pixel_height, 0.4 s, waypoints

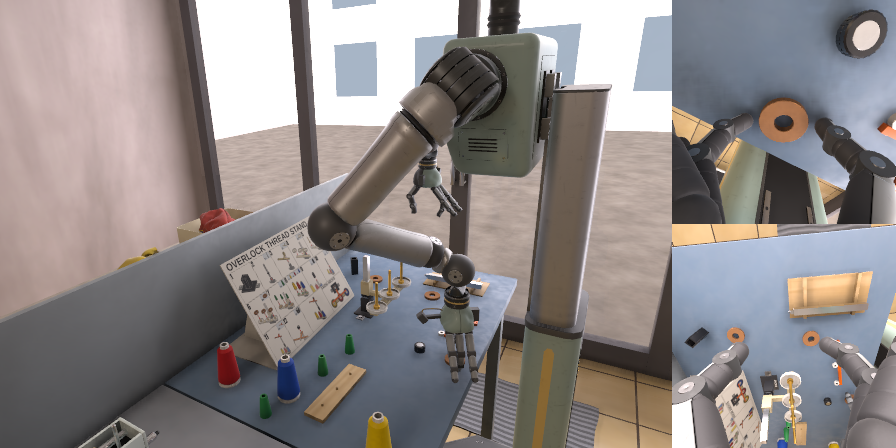R 283 454 1401, 0 100 0, 85 0 -52, 69, tips 0 -44 145, 23 103 129, 0 43 147, -23 100 132. L 265 683 925, 1 100 -1, 3 1 100, 61, tips 0 40 145, 23 -102 129, 0 -38 147, -23 -98 133. Base. Camera 701, -2 33 94, 100 5 0

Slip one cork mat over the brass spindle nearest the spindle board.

R426210247500500500499t500500500i500499500r500503497 L454354017500500500491t500495500i500500500m500505500r500496496 B500500500
